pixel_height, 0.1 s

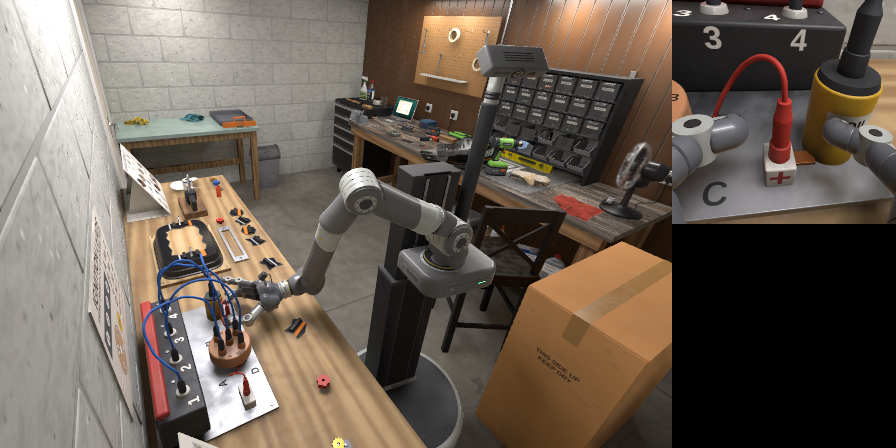R -300 803 828, -91 21 -34, -36 -3 93, 55, tips 0 -38 163, 30 116 164, 0 39 169, -30 113 166. Base. Camera 867, 3 49 87, 100 -5 0

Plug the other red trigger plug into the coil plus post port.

R234304080501499499520t500488512i500508493m500508509r500510492 B500500500
